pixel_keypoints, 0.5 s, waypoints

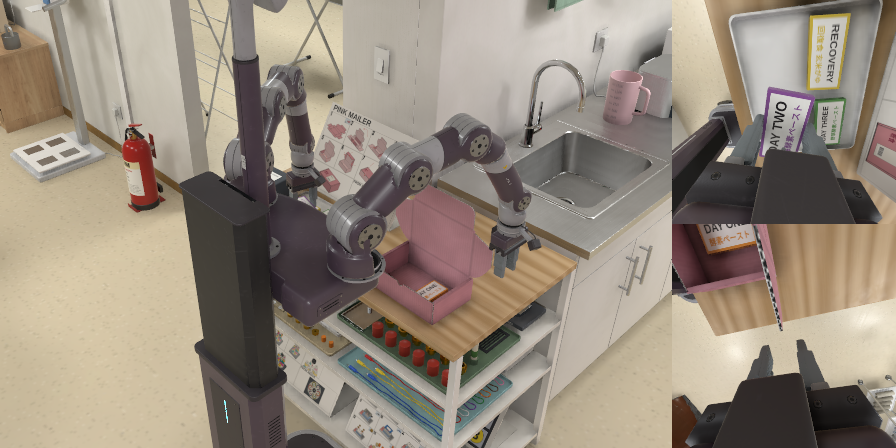R 442 116 1980, 2 82 57, 75 -39 53, 36. L -102 -61 2395, 0 82 58, 88 -27 39, 55. Base. Camera 1393, -1 -82 -57

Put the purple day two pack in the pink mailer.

R672509500660571500673558500 L513444447523494441502494455 B500500500
